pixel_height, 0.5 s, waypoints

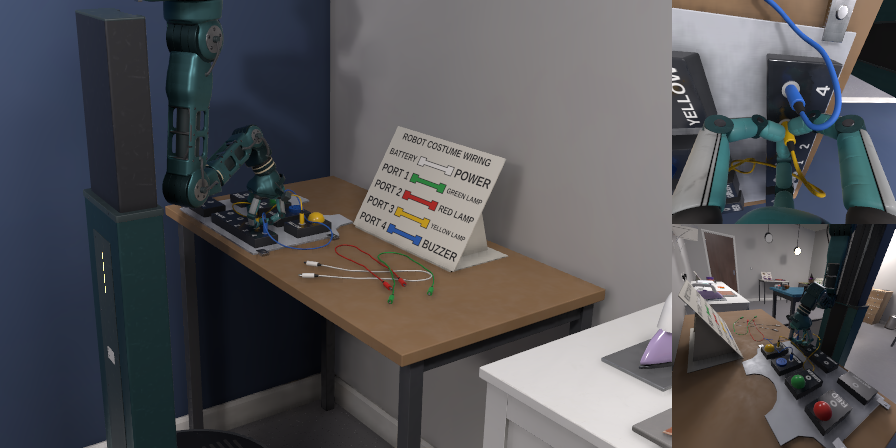R -204 788 2256, -21 98 1, -97 -21 -16, 6, tips 0 -8 131, 12 7 138, -11 6 137. Base. Camera 825, 0 33 94, 100 0 0

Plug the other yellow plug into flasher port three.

R257225037499500500503t500498500i501501500m499501500 B500500500
